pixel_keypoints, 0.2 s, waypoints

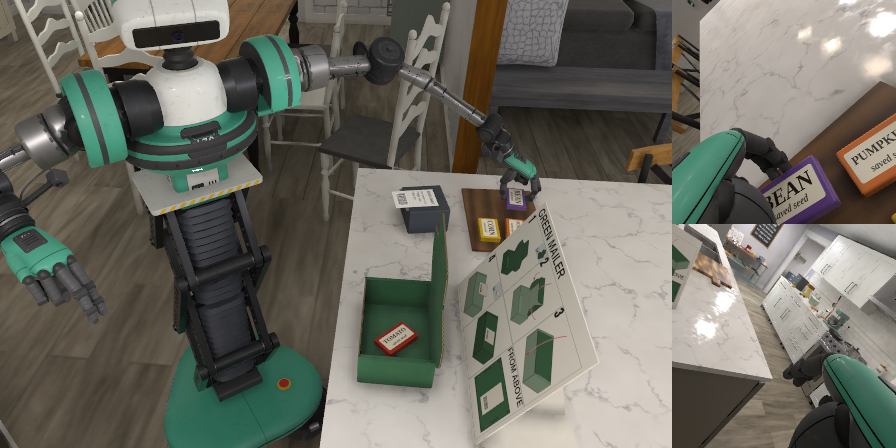R -394 122 866, 27 87 42, 73 10 -68, 96, tips 15 -12 123, 23 106 124, 6 106 125, -10 40 67, -21 39 60. L 501 -75 1560, -1 79 62, -98 -13 15, 47, tips 15 -14 124, 23 -76 126, 6 -76 125, -10 -41 57, -21 -41 52. Base. Camera 961, 0 -79 -62

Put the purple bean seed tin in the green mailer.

R207517500t500500500i499500500m500500500r500500500l500500500 L684406472663459474682464474t501481497i499510499m500509498r499499499l500500500 B500500500
